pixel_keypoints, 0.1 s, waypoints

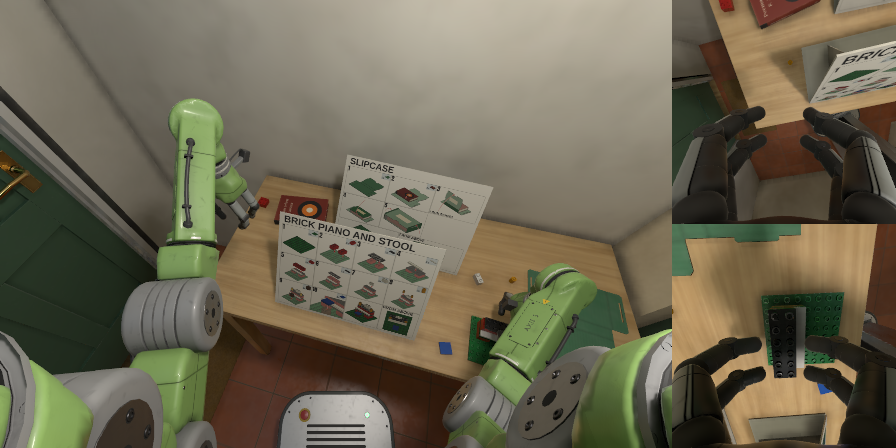R 451 271 769, 3 59 81, -35 77 -54, 42, tips 18 -29 131, 18 29 131, -18 29 130, -18 -28 130. L -237 -23 696, 0 57 82, 87 40 -28, 41, tips 19 28 146, 18 -29 147, -18 -28 146, -18 28 146. Base. Head 0 55. Camera 863, 0 -57 -82

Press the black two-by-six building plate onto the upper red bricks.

R690629507668642497667661515t500514500i500485500m500486500r500514500 L385432500410491502392478499t500499500i500500500m500500500r500500499 B500500500 E501500
